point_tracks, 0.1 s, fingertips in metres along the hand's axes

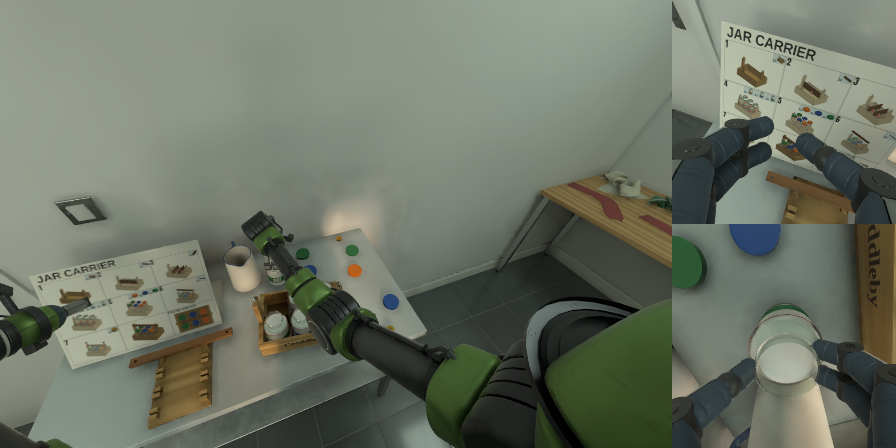R -228 132 904, -1 75 66, 9 66 -75, 41, tips 0 -28 144, 12 30 146, -12 30 146. L -572 183 516, -44 7 90, 82 -38 43, 18, tips 0 18 145, 12 -17 147, -12 -17 147. Base. Head -20 41. Camera 808, 0 -75 -66
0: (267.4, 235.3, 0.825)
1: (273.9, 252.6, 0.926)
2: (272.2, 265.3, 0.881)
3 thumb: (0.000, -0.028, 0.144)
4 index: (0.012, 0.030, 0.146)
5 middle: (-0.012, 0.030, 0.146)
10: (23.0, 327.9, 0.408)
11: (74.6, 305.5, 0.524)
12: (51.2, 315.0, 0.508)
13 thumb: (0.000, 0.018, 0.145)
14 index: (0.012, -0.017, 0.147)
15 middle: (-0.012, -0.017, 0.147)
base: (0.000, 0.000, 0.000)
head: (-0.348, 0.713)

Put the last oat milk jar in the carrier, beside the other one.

0: (266.6, 232.1, 0.813)
1: (273.1, 251.3, 0.910)
2: (271.7, 261.1, 0.875)
3 thumb: (0.000, 0.004, 0.131)
4 index: (0.012, 0.002, 0.137)
5 middle: (-0.012, 0.001, 0.137)
10: (23.0, 328.0, 0.408)
11: (74.6, 305.5, 0.524)
12: (51.2, 315.1, 0.507)
